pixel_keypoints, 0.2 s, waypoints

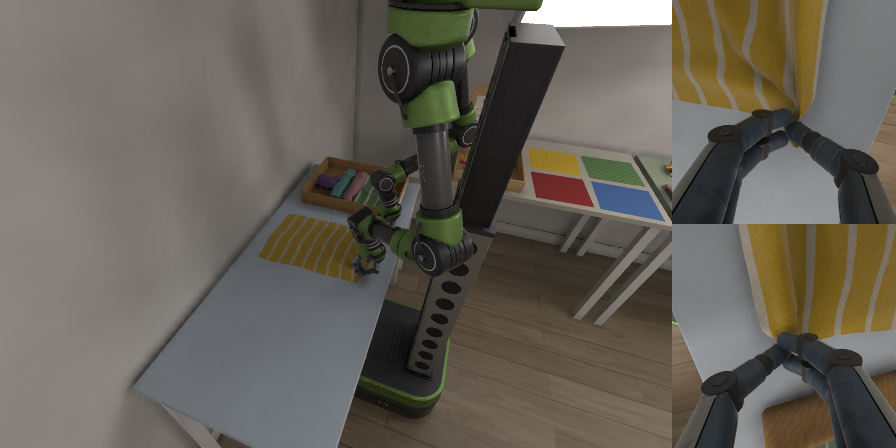R 183 22 1342, -23 67 71, -90 -42 10, 0, tips 0 -4 146, 12 2 146, -12 5 147. L 96 171 1172, -23 67 70, 91 41 -10, 0, tips 0 10 144, 12 -1 146, -12 -2 145. Base. Camera 1760, 0 -75 -66

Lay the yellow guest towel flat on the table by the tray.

R557485509552517506547515507t500527482i500480488m500479489 L540548510536580507531578508t500476487i500519489m500518490 B500499500
